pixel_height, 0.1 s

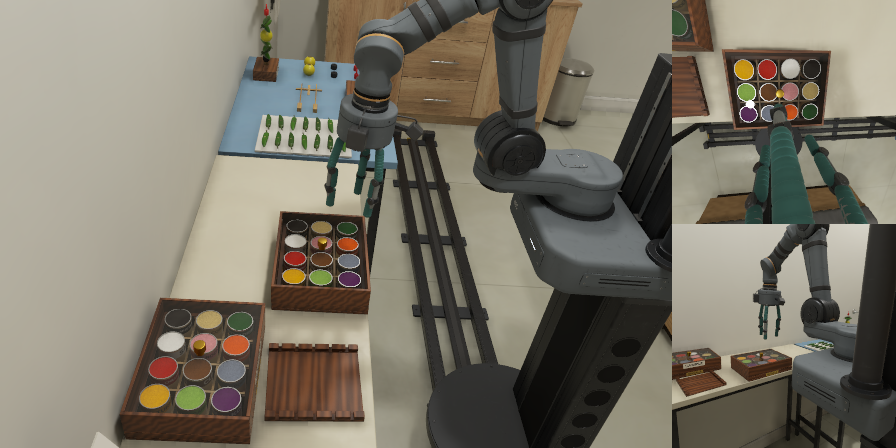R 78 614 907, -6 100 1, -68 -5 74, 70. Base. Camera 802, 4 60 80, 100 -7 0

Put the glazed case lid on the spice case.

done
